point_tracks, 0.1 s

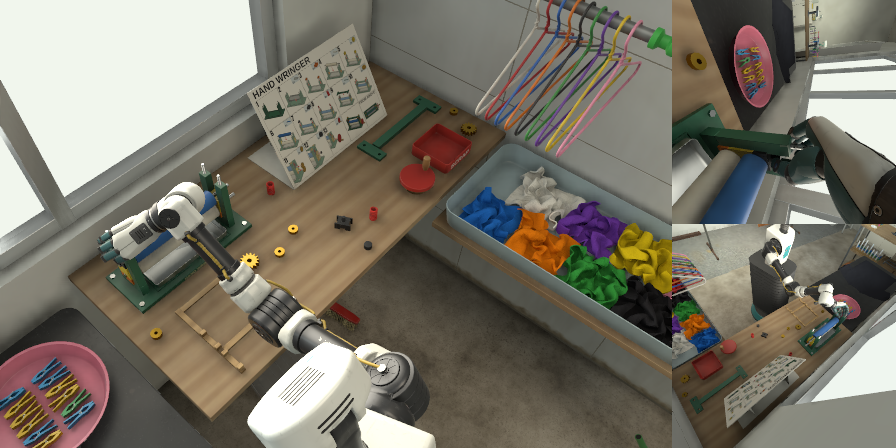R -491 57 1365, -61 15 78, -57 60 -56, 12, tips 21 40 124, 22 62 124, 4 74 125, -13 74 122, -27 76 109. Base. Camera 1255, 0 -62 -78
0: (139.4, 241.2, 1.271)
1: (126.2, 243.4, 1.374)
2: (115.4, 252.2, 1.356)
3: (0.021, 0.040, 0.124)
4: (0.022, 0.062, 0.124)
5: (0.004, 0.074, 0.125)
6: (-0.013, 0.074, 0.122)
7: (-0.027, 0.076, 0.109)
base: (0.000, 0.000, 0.000)

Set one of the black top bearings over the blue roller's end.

0: (139.4, 241.2, 1.271)
1: (124.2, 245.1, 1.370)
2: (117.5, 250.6, 1.359)
3: (0.022, 0.050, 0.121)
4: (0.021, 0.055, 0.122)
